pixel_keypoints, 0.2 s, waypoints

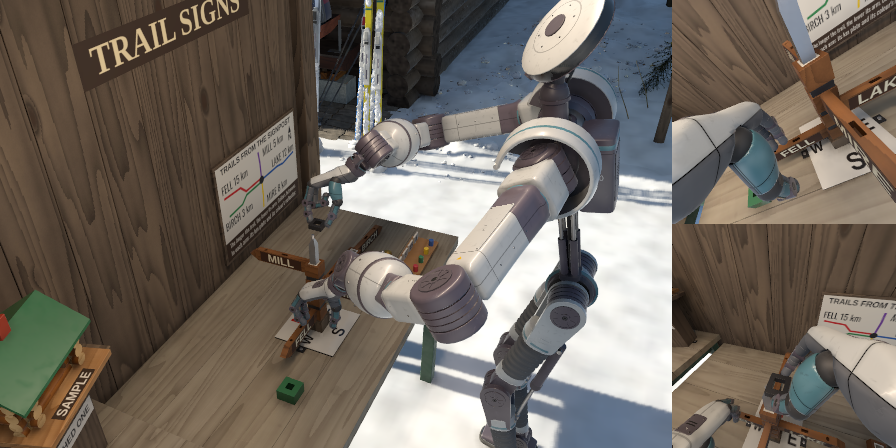R -49 -15 1764, -19 98 10, -90 -21 38, 22, tips 22 28 153, 23 83 155, 9 56 78. L -48 269 1748, 2 83 55, 93 18 -31, 63, tips 22 -16 153, 30 -99 155, 6 -99 155. Base. Camera 1347, -3 -83 -56

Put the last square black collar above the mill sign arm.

R487435495483498496474495493t500509498i502490498m500500501 L480592500495646501470637499t500500500i500500500m500500500 B500500500
